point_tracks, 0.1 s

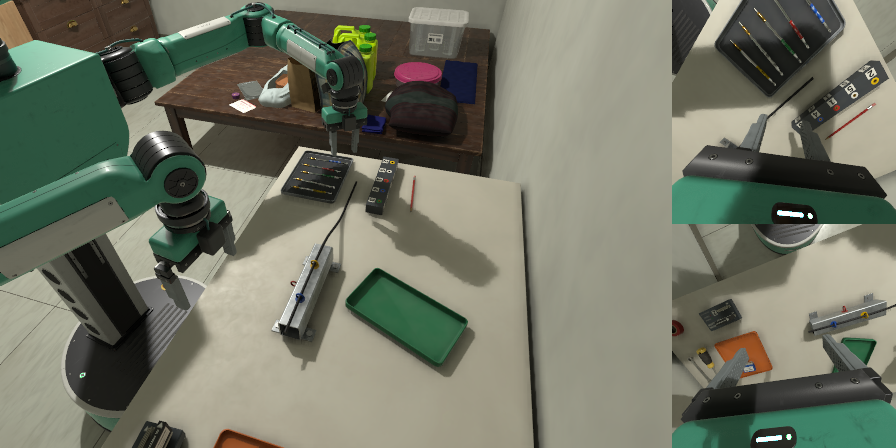R -206 79 641, 0 72 69, 42 -63 65, 110. L 23 -207 1107, 1 76 65, 94 -22 25, 49. Camera 1592, 0 -72 -70
0: (186.8, 217.8, 0.558)
1: (178.7, 303.4, 0.598)
2: (230.0, 245.3, 0.683)
10: (343.5, 106.9, 1.030)
11: (354.8, 145.9, 1.116)
12: (331.4, 150.3, 1.099)

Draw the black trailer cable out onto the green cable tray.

0: (186.5, 217.8, 0.557)
1: (178.6, 303.4, 0.598)
2: (229.9, 245.3, 0.683)
10: (346.3, 114.3, 1.057)
11: (356.3, 153.2, 1.138)
12: (334.9, 155.2, 1.130)
